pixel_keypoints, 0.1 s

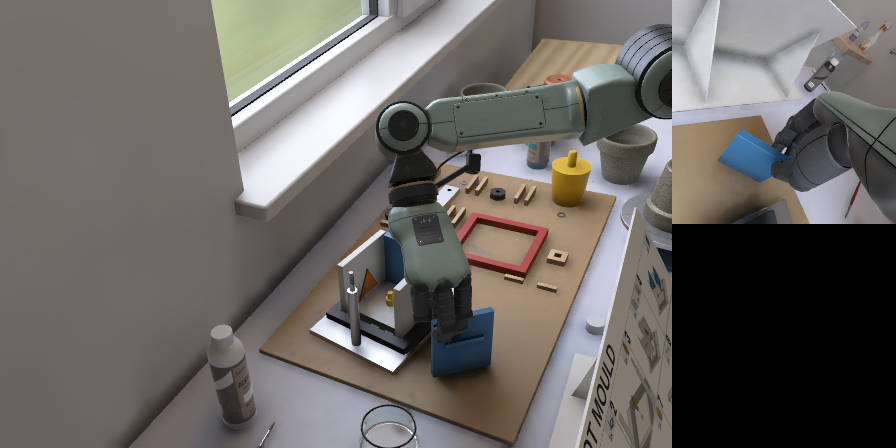R 146 131 913, 8 85 52, 17 50 -85, 6, tips 19 44 148, 31 68 150, 8 70 149, -13 49 73. Camera 1478, -7 -83 -55

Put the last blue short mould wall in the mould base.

R606537504604640501607653507t503519494i498489496m500492497r500501498
